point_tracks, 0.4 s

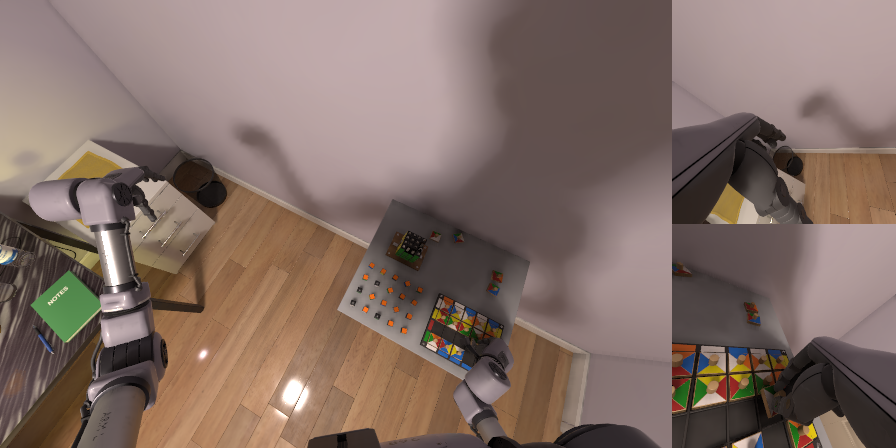R 452 382 806, 1 33 94, 93 -35 11, 4, tips 15 36 124, 21 56 125, 5 54 126, -12 42 56, -28 39 51. L -481 -71 680, 0 36 93, 14 92 -36, 96, tips 15 12 123, 26 -105 124, 5 -106 125, -16 -106 122, -40 -102 103. Base. Camera 946, 0 -36 -93
0: (501.9, 349.9, 0.693)
1: (475.4, 346.1, 0.805)
2: (482.0, 343.1, 0.808)
3: (0.015, 0.036, 0.124)
4: (0.021, 0.056, 0.125)
5: (0.005, 0.054, 0.126)
6: (-0.012, 0.042, 0.056)
7: (-0.028, 0.039, 0.051)
10: (118.2, 171.2, 0.569)
11: (151.2, 216.1, 0.660)
12: (156.2, 177.3, 0.701)
13: (0.015, 0.012, 0.123)
14: (0.026, -0.105, 0.124)
15: (0.005, -0.106, 0.125)
16: (-0.016, -0.106, 0.122)
17: (-0.040, -0.102, 0.103)
base: (0.000, 0.000, 0.000)

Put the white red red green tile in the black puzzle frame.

0: (499.0, 351.7, 0.704)
1: (473.8, 347.1, 0.817)
2: (479.6, 345.4, 0.818)
3: (0.016, 0.045, 0.122)
4: (0.021, 0.051, 0.124)
5: (0.005, 0.049, 0.124)
7: (-0.027, 0.039, 0.051)
10: (118.4, 171.1, 0.569)
11: (151.4, 216.0, 0.660)
12: (156.4, 177.2, 0.702)
